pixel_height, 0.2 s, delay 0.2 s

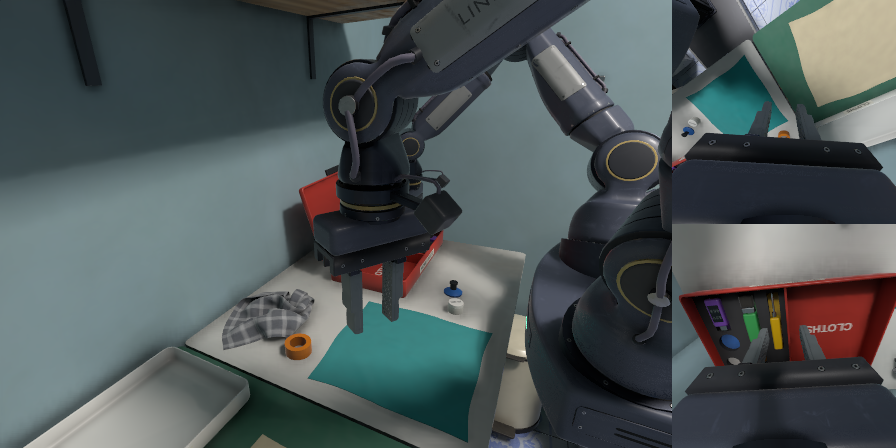R 165 367 878, 0 100 0, -49 0 -87, 44. L 31 241 345, 0 100 1, -90 0 -44, 35. Base. Camera 451, -1 36 93, 100 4 0

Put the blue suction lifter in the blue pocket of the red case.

R429243086500500499499 L372313211500500500500 B500500500
